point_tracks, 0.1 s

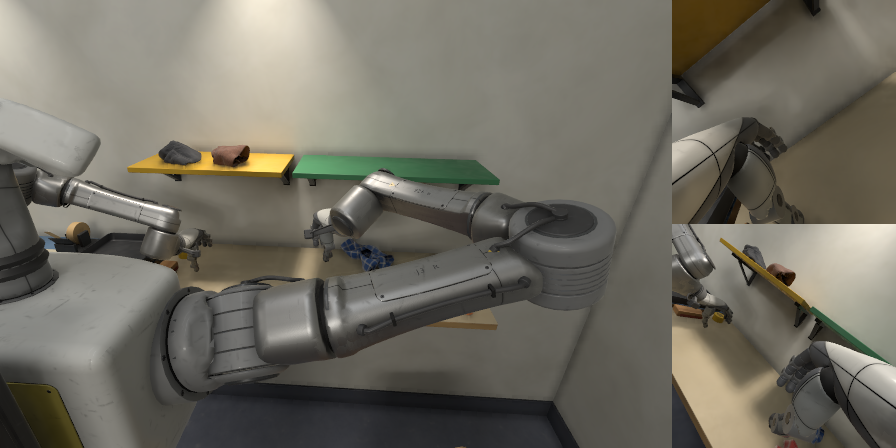R -33 61 848, -11 74 67, -30 -66 69, 38, tips 14 24 134, 25 78 136, 6 78 135, -11 79 131. L -439 103 1127, 1 64 76, -7 76 -64, 81, tips 11 -2 134, 25 -99 135, 7 -99 135, -11 -100 132. Base. Camera 622, 2 -91 -42
0: (325.7, 210.6, 0.768)
1: (324.7, 256.1, 0.828)
2: (318.4, 239.4, 0.868)
3: (0.014, 0.024, 0.134)
4: (0.025, 0.078, 0.136)
5: (0.006, 0.078, 0.135)
6: (-0.011, 0.079, 0.131)
10: (189.1, 231.6, 1.035)
11: (196.5, 267.4, 1.095)
12: (206.2, 242.2, 1.159)
13: (0.011, -0.002, 0.134)
14: (0.025, -0.099, 0.135)
15: (0.007, -0.099, 0.135)
16: (-0.011, -0.100, 0.132)
base: (0.000, 0.000, 0.000)

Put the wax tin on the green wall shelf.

0: (325.7, 210.6, 0.768)
1: (324.6, 256.1, 0.828)
2: (318.3, 239.5, 0.868)
4: (0.025, 0.078, 0.135)
10: (192.3, 226.3, 1.076)
11: (198.6, 262.1, 1.130)
12: (208.3, 238.7, 1.198)
14: (0.025, -0.100, 0.135)
